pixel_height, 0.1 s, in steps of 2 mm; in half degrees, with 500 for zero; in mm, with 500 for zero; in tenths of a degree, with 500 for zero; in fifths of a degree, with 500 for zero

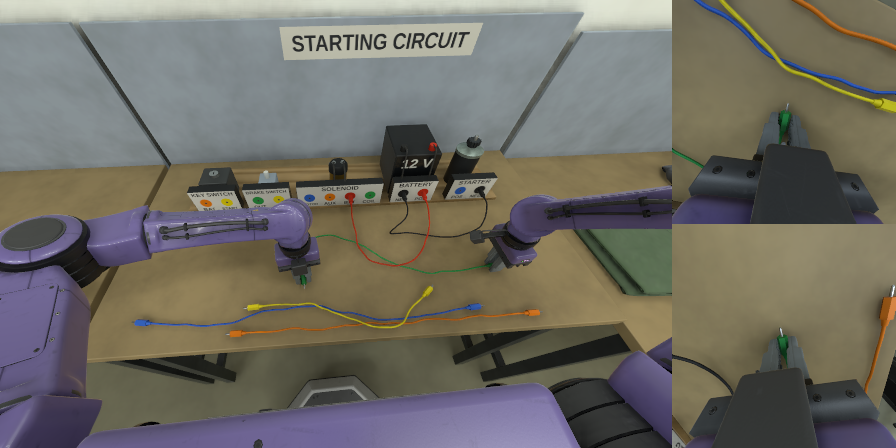R 419 589 315, 10 100 1, 13 0 -99, 14. L -85 589 279, 2 99 -10, -98 0 -21, 17. Base. Head -5 53. Camera 1487, 0 80 61, 100 0 0

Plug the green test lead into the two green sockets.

R493263449500500500486 L302275449500500500483 E500500
